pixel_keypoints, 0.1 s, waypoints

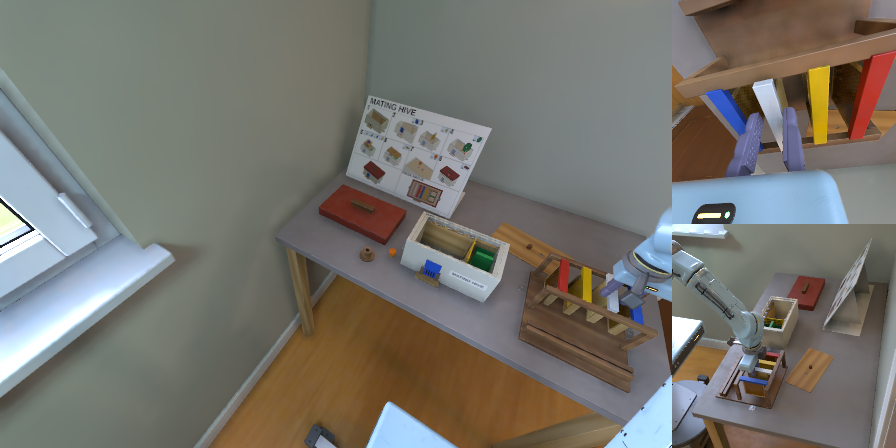R 596 149 609, 0 69 72, -84 -39 37, 24. Base. Camera 640, 0 -70 -72

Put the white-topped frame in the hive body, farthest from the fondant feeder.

R815550501779605504763595496 B500500500
